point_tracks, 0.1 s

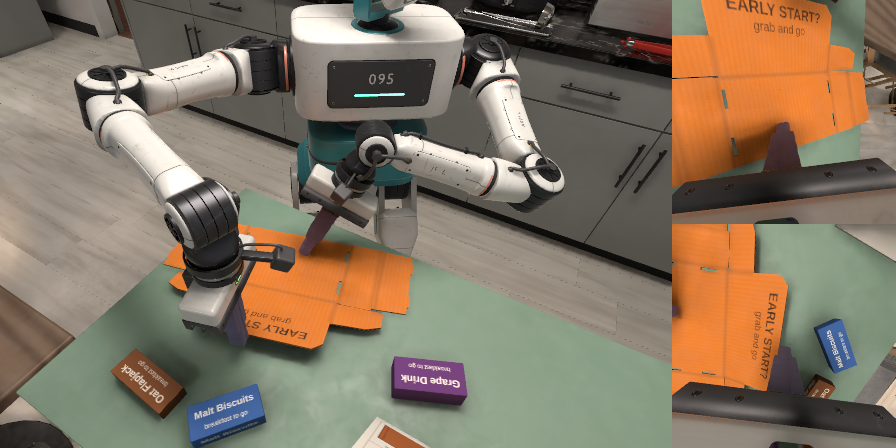R -151 172 608, -2 71 71, -22 68 -70, 0. L -58 46 780, -47 68 56, -87 -47 -15, 0. Base. Camera 608, 2 -70 -71
0: (223.9, 288.8, 0.523)
1: (239.9, 329.1, 0.615)
2: (234.9, 340.5, 0.601)
10: (333.8, 203.5, 0.712)
11: (301.0, 244.0, 0.778)
12: (309.9, 248.7, 0.781)
base: (0.000, 0.000, 0.000)

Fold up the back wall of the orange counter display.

0: (224.0, 284.2, 0.517)
1: (240.9, 324.5, 0.610)
2: (235.7, 336.2, 0.596)
10: (333.5, 205.7, 0.715)
11: (301.0, 246.1, 0.781)
12: (310.0, 250.9, 0.784)
